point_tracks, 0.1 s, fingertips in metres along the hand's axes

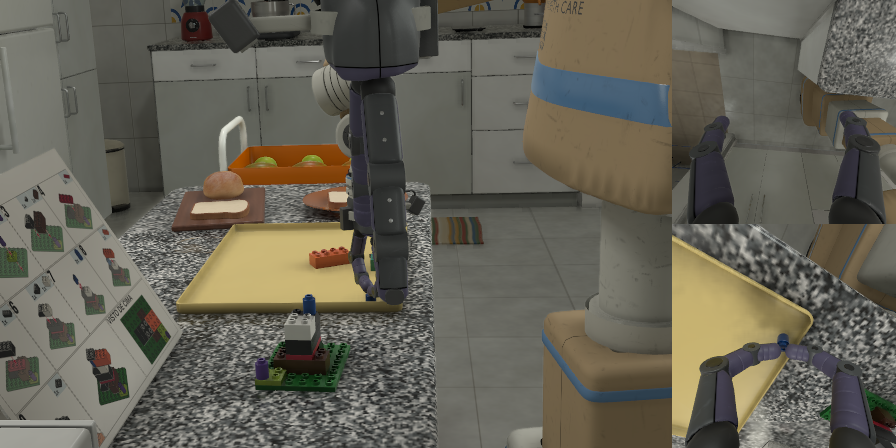R 50 102 1340, 4 96 26, 35 23 -91, 4, tips 0 -11 130, 0 9 131. L 24 7 542, 4 96 26, -6 -26 96, 126, tips 0 75 146, 0 -74 147. Base. Camera 473, -4 -96 -26
0: (367.2, 213.0, 1.309)
1: (366.4, 291.3, 1.351)
2: (372.8, 296.3, 1.329)
3 thumb: (0.000, -0.011, 0.130)
4 index: (0.000, 0.009, 0.131)
10: (369.4, 24.7, 0.510)
11: (365.3, 205.1, 0.612)
12: (391.2, 274.7, 0.471)
13 thumb: (0.000, 0.075, 0.146)
14 index: (0.000, -0.074, 0.147)
base: (0.000, 0.000, 0.000)

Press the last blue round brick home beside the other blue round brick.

0: (367.3, 213.2, 1.309)
1: (366.9, 291.9, 1.350)
2: (372.3, 296.1, 1.331)
3 thumb: (0.000, -0.007, 0.128)
4 index: (0.000, 0.003, 0.128)
10: (369.7, 24.4, 0.510)
11: (365.4, 204.8, 0.612)
12: (391.4, 274.4, 0.471)
